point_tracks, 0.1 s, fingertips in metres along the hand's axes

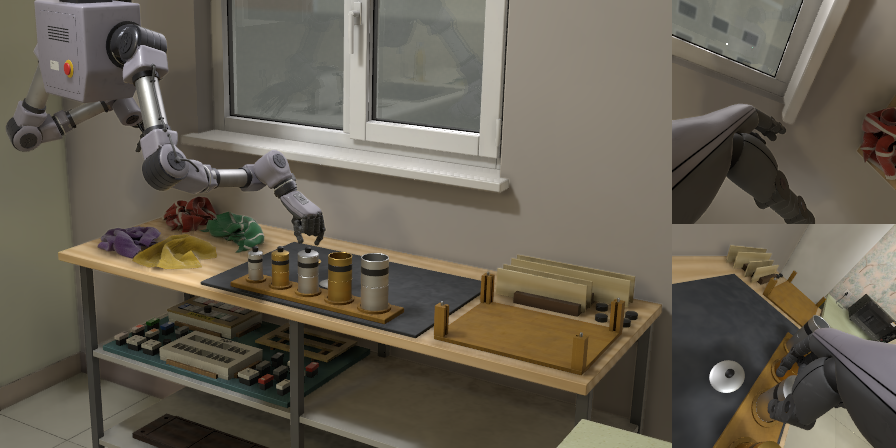R -75 44 2701, 0 96 29, 87 14 -47, 18, tips 15 24 124, 22 69 125, 5 44 74, -11 40 66, -27 38 59. L -615 -277 3328, -21 61 76, -65 49 -58, 96, tips 15 12 123, 26 -105 124, 5 -106 125, -16 -106 122, -40 -102 103. Base. Camera 970, 1 -96 -28
0: (307.1, 196.3, 2.666)
1: (301.3, 238.0, 2.709)
2: (313.2, 240.1, 2.692)
3 thumb: (0.015, 0.024, 0.124)
4 index: (0.022, 0.069, 0.125)
5 middle: (0.005, 0.044, 0.074)
6 ring: (-0.011, 0.040, 0.066)
7 little: (-0.027, 0.038, 0.059)
10: (153.4, 115.2, 3.236)
11: (137.6, 148.0, 3.294)
12: (163.9, 132.5, 3.361)
13 thumb: (0.015, 0.012, 0.123)
14 index: (0.026, -0.105, 0.124)
15 middle: (0.005, -0.106, 0.125)
16 ring: (-0.016, -0.106, 0.122)
17 little: (-0.040, -0.102, 0.103)
base: (0.000, 0.000, 0.000)

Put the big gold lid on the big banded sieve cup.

0: (307.3, 194.4, 2.724)
1: (301.7, 235.3, 2.767)
2: (313.3, 237.3, 2.749)
4 index: (0.022, 0.070, 0.125)
5 middle: (0.005, 0.043, 0.073)
6 ring: (-0.012, 0.041, 0.065)
10: (153.4, 115.1, 3.237)
11: (137.6, 147.9, 3.295)
12: (163.9, 132.4, 3.362)
